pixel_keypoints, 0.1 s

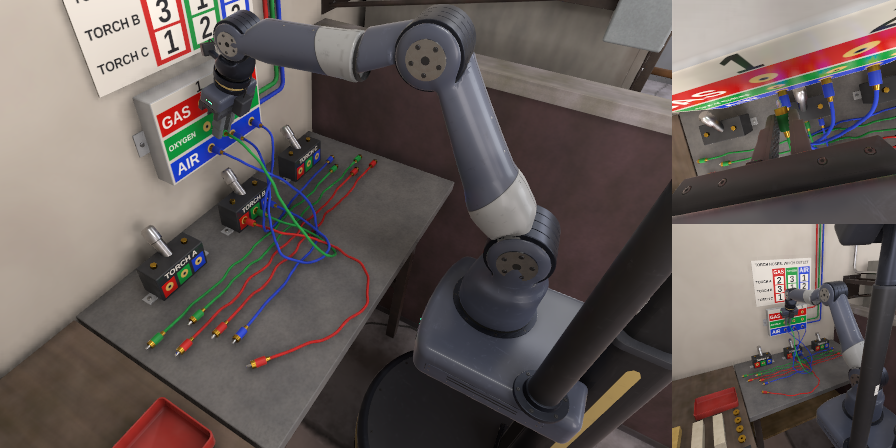R -241 -199 906, -34 54 77, 50 -59 64, 15. Base. Camera 748, 3 -73 -69

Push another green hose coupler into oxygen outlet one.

R392290505380359510387353499 B500500500
